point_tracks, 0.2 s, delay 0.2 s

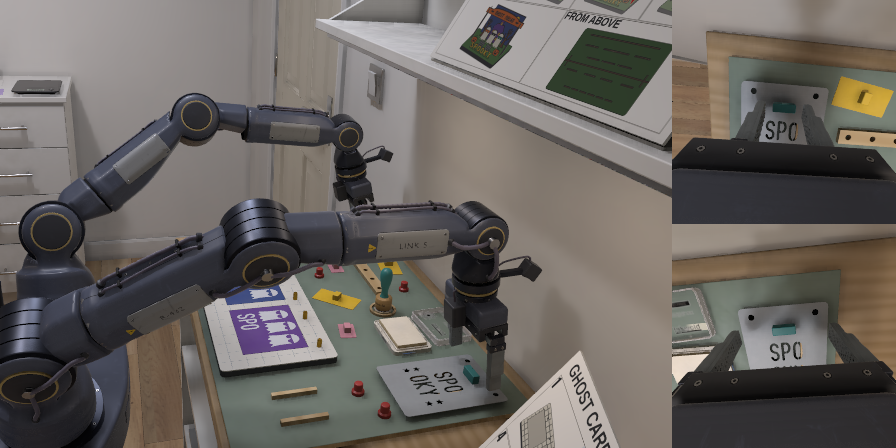R 215 210 1015, 7 90 42, 30 39 -87, 110. L 58 0 1484, 18 87 45, 31 39 -87, 46. Base. Camera 626, 7 -92 -39
0: (474.6, 291.8, 0.964)
1: (453.4, 335.5, 1.072)
2: (494.1, 382.8, 0.959)
10: (351.6, 175.5, 1.429)
11: (365.5, 228.9, 1.455)
12: (355.7, 217.7, 1.512)
base: (0.000, 0.000, 0.000)

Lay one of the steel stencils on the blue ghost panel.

0: (474.7, 292.1, 0.964)
1: (453.5, 335.7, 1.072)
2: (494.2, 383.1, 0.959)
10: (351.4, 178.1, 1.431)
11: (365.3, 231.3, 1.457)
12: (355.6, 220.0, 1.514)
